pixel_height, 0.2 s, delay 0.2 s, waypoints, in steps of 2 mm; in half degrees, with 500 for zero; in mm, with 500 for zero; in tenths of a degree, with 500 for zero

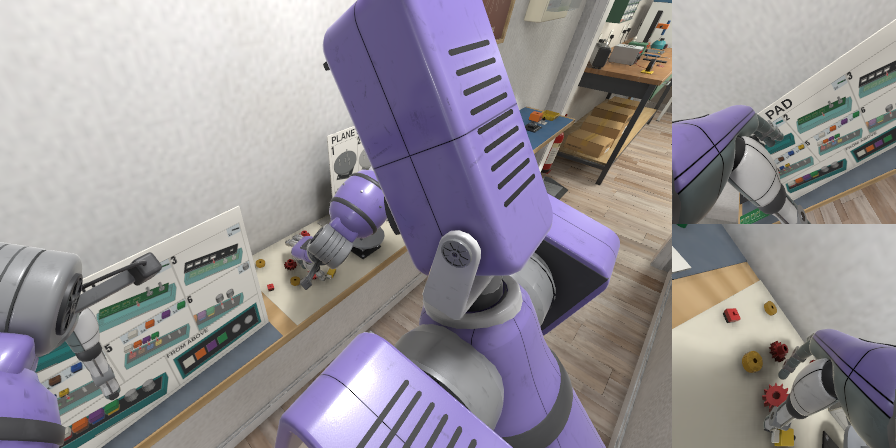R -41 637 639, 22 93 28, -72 -4 69, 83, tips 15 18 128, 21 79 127, 4 153 102, -18 145 98. L -276 370 227, 0 100 0, 76 0 -65, 96, tips 15 12 123, 21 -106 124, 4 -106 125, -13 -107 122. Base. Camera 1544, 2 61 80, 100 -3 0

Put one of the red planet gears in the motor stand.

R313269453486501512499t499500500i500500500m500500500r500500500 L087354587500500500500 B500500500
